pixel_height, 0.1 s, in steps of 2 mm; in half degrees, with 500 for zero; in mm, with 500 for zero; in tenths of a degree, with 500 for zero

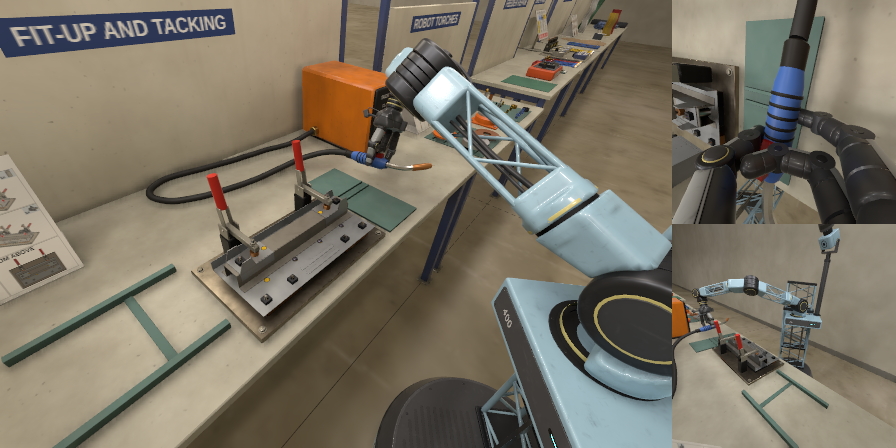R 166 519 991, -29 89 -36, 51 46 73, 0, tips 0 -35 182, 30 22 178, 0 -29 124, -30 15 176. Base. Camera 1433, 3 64 77, 100 -5 0

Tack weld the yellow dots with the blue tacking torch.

R378160442516499495500t500515497i500486496m500499500r500491497 B500500500
